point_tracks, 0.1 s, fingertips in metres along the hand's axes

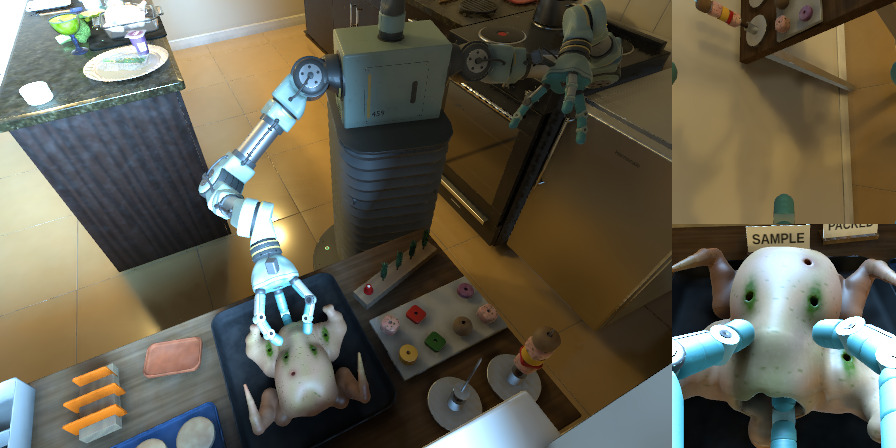R -83 204 715, 34 91 -25, -87 40 28, 46, tips 0 -31 146, 26 15 147, -27 15 146. L 469 -217 821, -32 95 -6, -69 -19 69, 142, tips 0 82 147, 71 -41 147, -71 -41 147. Base. Camera 739, -4 -68 -74
0: (271.8, 271.7, 0.745)
1: (305.6, 325.9, 0.705)
2: (276.3, 337.2, 0.724)
3 thumb: (0.000, -0.031, 0.146)
4 index: (0.026, 0.015, 0.147)
5 middle: (-0.027, 0.015, 0.146)
10: (567.8, 71.1, 0.828)
11: (513.9, 122.2, 0.877)
12: (596.2, 122.6, 0.764)
13 thumb: (0.000, 0.082, 0.147)
14 index: (0.071, -0.041, 0.147)
15 middle: (-0.071, -0.041, 0.147)
base: (0.000, 0.000, 0.000)

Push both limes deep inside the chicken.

0: (271.8, 271.9, 0.745)
1: (305.7, 326.1, 0.706)
2: (276.1, 337.5, 0.724)
3 thumb: (0.000, -0.031, 0.147)
5 middle: (-0.026, 0.015, 0.146)
10: (567.8, 71.1, 0.828)
11: (513.8, 122.2, 0.877)
12: (596.2, 122.7, 0.764)
